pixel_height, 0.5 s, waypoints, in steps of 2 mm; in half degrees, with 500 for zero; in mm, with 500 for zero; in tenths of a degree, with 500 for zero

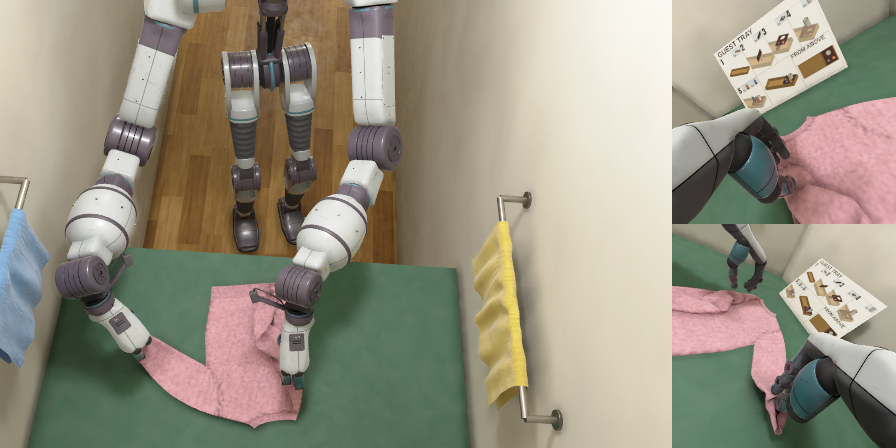R -303 1507 430, 1 100 0, 64 0 -77, 0, tips 21 43 152, 35 56 153, 6 57 153. L 53 1515 390, -1 100 -1, -13 1 99, 30, tips 21 -33 153, 30 -83 154, 6 -84 155. Base. Camera 2385, 10 88 46, 99 -11 0

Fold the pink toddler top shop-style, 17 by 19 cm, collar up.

R152337468500502500500t503522493i493488494m500495497 L284348445499505512499t500501500i500500500m500501500
